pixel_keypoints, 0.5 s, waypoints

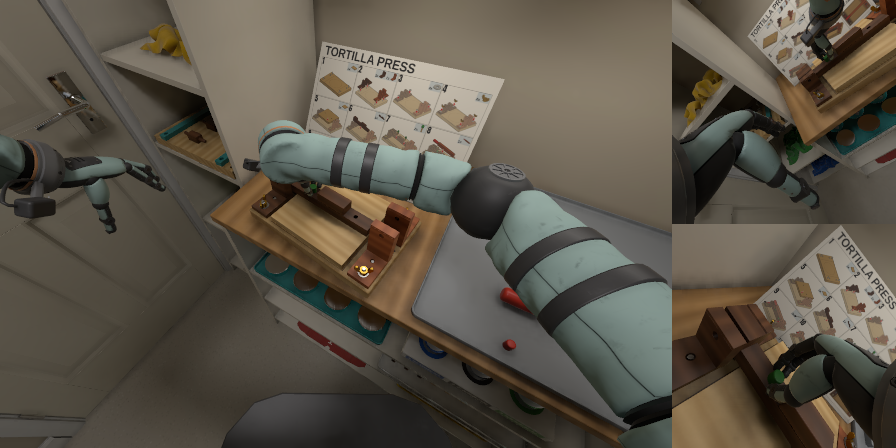R -51 -82 599, -1 58 82, 39 -75 54, 18, tips 13 24 104, 21 56 105, 5 55 105. L -331 -32 441, 0 60 80, -37 74 -56, 81, tips 13 10 103, 20 -88 105, 5 -90 105. Base. Camera 508, 0 -61 -79

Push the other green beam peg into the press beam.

R472372481472450481480429488t500496500i500503500m500504500 L244379500t500500500i499499500m500501500 B500500500
